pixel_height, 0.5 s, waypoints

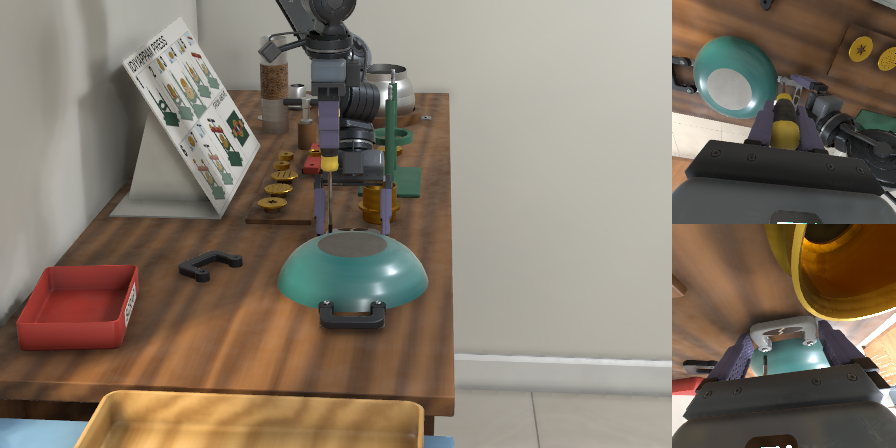R 22 620 1650, -1 87 -50, 100 0 -2, 92. L -13 460 1619, 0 100 0, 2 0 100, 30. Base. Camera 643, 0 35 94, 100 1 0

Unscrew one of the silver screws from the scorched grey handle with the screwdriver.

R352228023500500500483 L328138178500502500470 B500500500
